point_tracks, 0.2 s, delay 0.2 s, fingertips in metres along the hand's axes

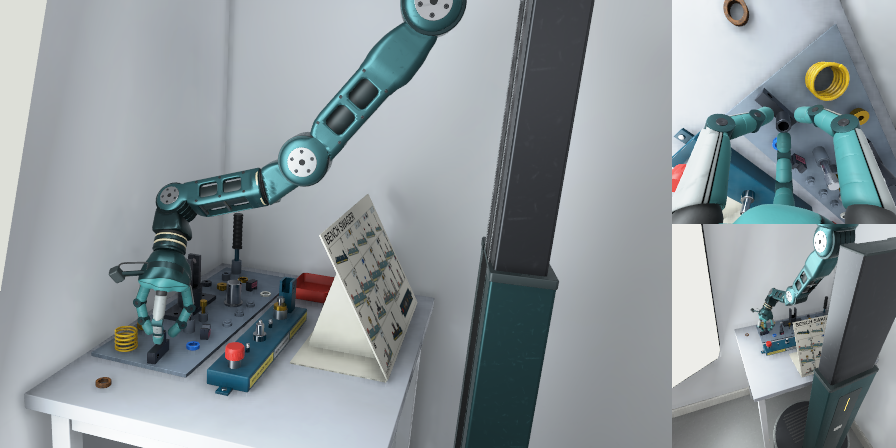R -330 201 1152, -16 96 24, -11 -26 96, 30, tips 0 -23 152, 20 12 152, -20 12 153. Base. Camera 563, 8 -97 -25
0: (165.5, 269.8, 1.123)
1: (157.4, 335.4, 1.128)
2: (161.8, 324.2, 1.176)
3 thumb: (0.000, -0.023, 0.152)
4 index: (0.020, 0.012, 0.152)
5 middle: (-0.020, 0.012, 0.153)
base: (0.000, 0.000, 0.000)

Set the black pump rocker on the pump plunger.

0: (165.5, 269.8, 1.123)
1: (158.0, 333.6, 1.135)
2: (161.1, 325.8, 1.168)
3 thumb: (0.000, -0.014, 0.152)
4 index: (0.014, 0.008, 0.152)
5 middle: (-0.012, 0.007, 0.153)
